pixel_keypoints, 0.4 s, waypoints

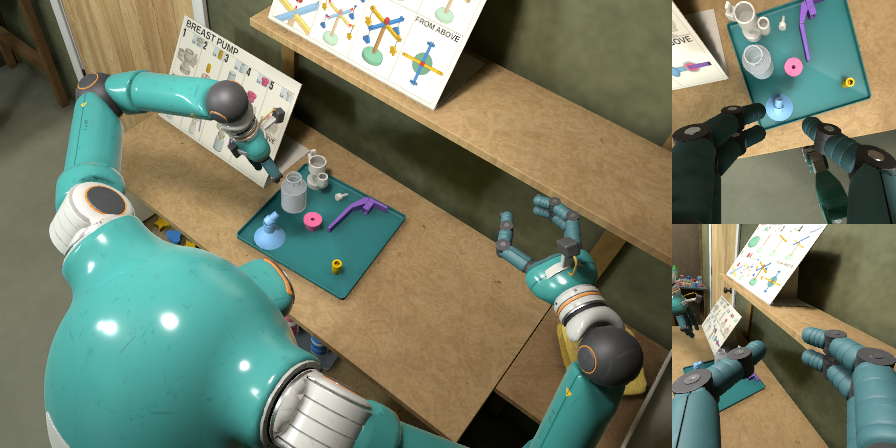R 273 -13 875, -23 -73 64, 94 -33 -4, 32, tips 0 -25 145, 12 24 146, -12 24 146. L -138 -112 1237, 20 41 89, 60 67 -44, 33, tips 0 25 145, 12 -24 147, -12 -24 147. Base. Camera 1176, 6 -61 -79

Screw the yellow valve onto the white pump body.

R726583501669495501706475500t500500500i500501500m500501500 L455460554477510549465489547t500500500i500500500m500500500 B500500500
